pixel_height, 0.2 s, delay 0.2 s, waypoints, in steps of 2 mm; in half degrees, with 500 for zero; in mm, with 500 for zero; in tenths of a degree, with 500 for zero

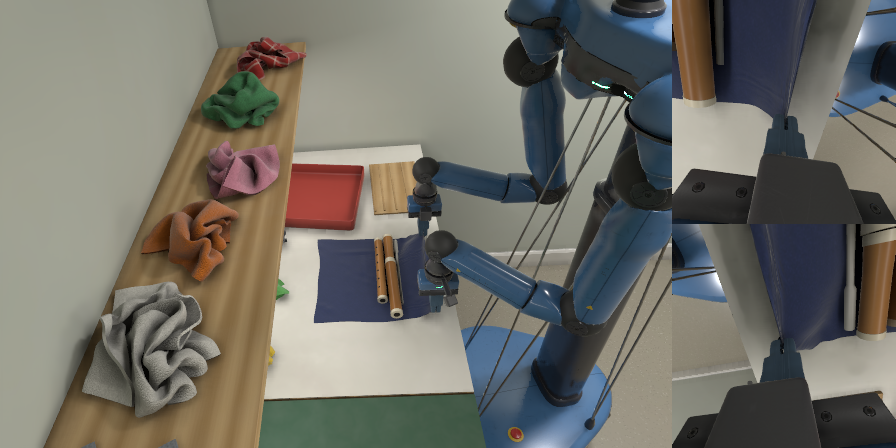R 181 1042 1078, 0 100 -1, -100 0 1, 2. L 177 1043 793, 0 100 1, 100 0 -1, 2. Base. Camera 1855, -5 68 73, 100 8 0

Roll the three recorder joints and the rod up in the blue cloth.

R421228408500500500504 L434304408499498500501
